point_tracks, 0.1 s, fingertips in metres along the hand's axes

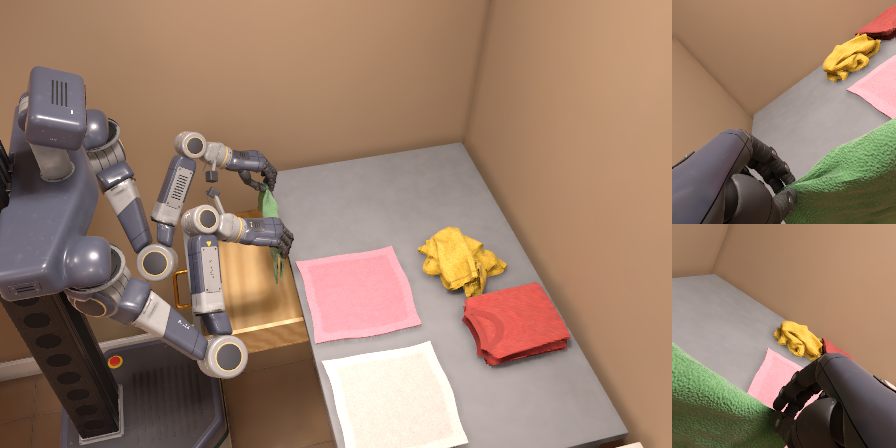R -143 52 1655, 27 52 81, 94 -34 -9, 0, tips 17 46 121, 20 62 126, 4 58 125, -13 53 122, -28 55 109. L -192 -96 1796, 29 64 71, -93 37 5, 2, tips 17 -45 121, 21 -62 126, 4 -61 126, -13 -54 122, -28 -55 109. Base. Camera 2180, 0 -68 -73
0: (259.7, 218.3, 1.558)
1: (273.4, 245.5, 1.655)
2: (280.9, 242.7, 1.654)
3 thumb: (0.017, 0.046, 0.121)
4 index: (0.020, 0.062, 0.126)
5 middle: (0.004, 0.058, 0.125)
6 ring: (-0.013, 0.053, 0.122)
7 little: (-0.028, 0.055, 0.109)
10: (246.0, 155.2, 1.711)
11: (259.6, 188.6, 1.797)
12: (267.1, 185.5, 1.796)
13 thumb: (0.017, -0.045, 0.121)
14 index: (0.021, -0.062, 0.126)
15 middle: (0.004, -0.061, 0.126)
16 ring: (-0.013, -0.054, 0.122)
17 little: (-0.028, -0.055, 0.109)
base: (0.000, 0.000, 0.000)

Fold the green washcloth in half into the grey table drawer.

0: (257.9, 229.2, 1.569)
1: (271.7, 255.7, 1.666)
2: (279.2, 252.9, 1.665)
3 thumb: (0.019, 0.067, 0.110)
4 index: (0.020, 0.043, 0.119)
5 middle: (0.005, 0.051, 0.121)
10: (243.8, 165.4, 1.722)
11: (258.3, 197.8, 1.807)
12: (265.1, 195.0, 1.806)
13 thumb: (0.019, -0.065, 0.111)
14 index: (0.020, -0.042, 0.118)
15 middle: (0.005, -0.050, 0.121)
16 ring: (-0.012, -0.054, 0.121)
